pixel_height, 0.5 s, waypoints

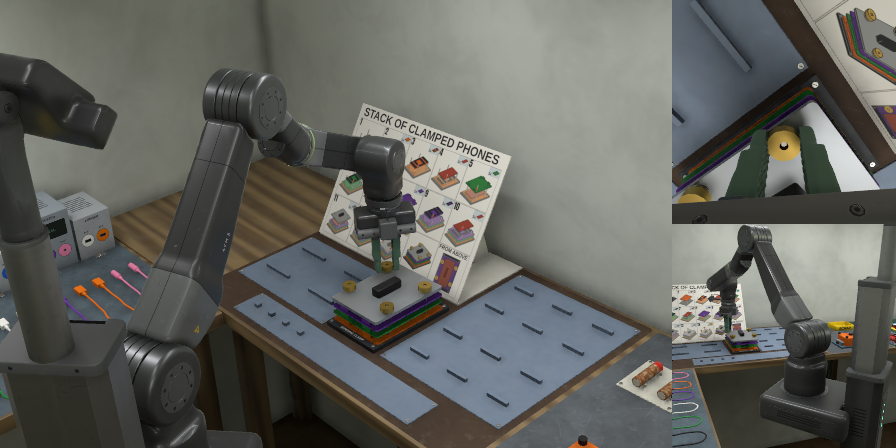R 34 963 1614, 0 100 0, 99 0 14, 23. Camera 1038, -3 47 88, 100 7 0

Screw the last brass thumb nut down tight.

R386263075500638500493
